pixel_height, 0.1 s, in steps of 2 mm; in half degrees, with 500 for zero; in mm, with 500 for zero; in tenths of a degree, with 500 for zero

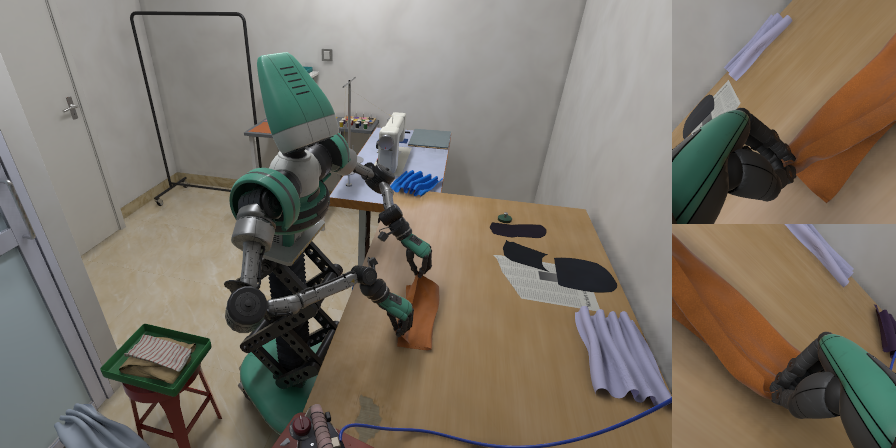R 175 890 905, 1 100 0, 99 -1 -14, 0, tips 14 42 125, 21 49 125, 3 50 125, -12 47 121, -28 49 109. L 271 861 1129, 7 100 -5, -85 9 52, 0, tips 15 -41 123, 20 -55 126, 4 -49 124, -12 -47 122, -28 -49 109. Base. Camera 1731, -1 51 86, 100 1 0

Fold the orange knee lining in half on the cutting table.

R399324425500500498501t504528487i498485493m501493497r500500500l501501500 L418271438500498500500t503483493i499514495m500503498r500500500l500499500 B500500500
